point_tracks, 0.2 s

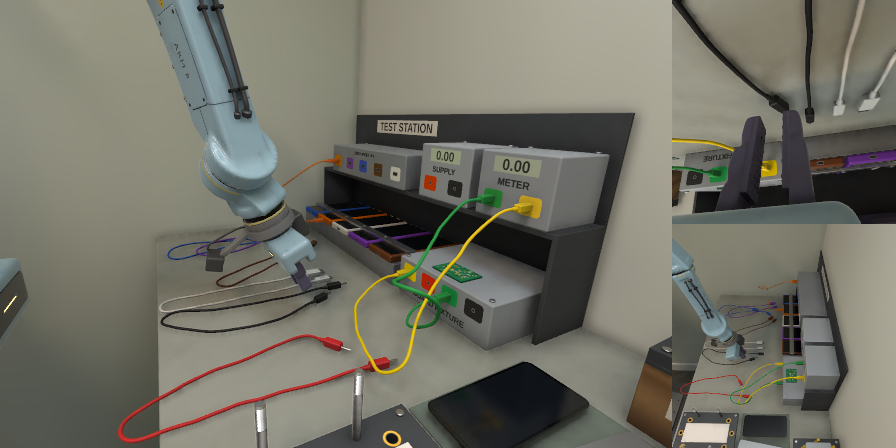R -57 80 533, 35 82 46, -48 -26 84, 15. Base. Camera 275, 2 -96 -28
0: (262.5, 209.2, 0.478)
1: (301.9, 279.9, 0.518)
2: (292.8, 271.0, 0.548)
base: (0.000, 0.000, 0.000)

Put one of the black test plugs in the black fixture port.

0: (268.8, 212.6, 0.477)
1: (307.6, 281.7, 0.522)
2: (294.9, 272.7, 0.551)
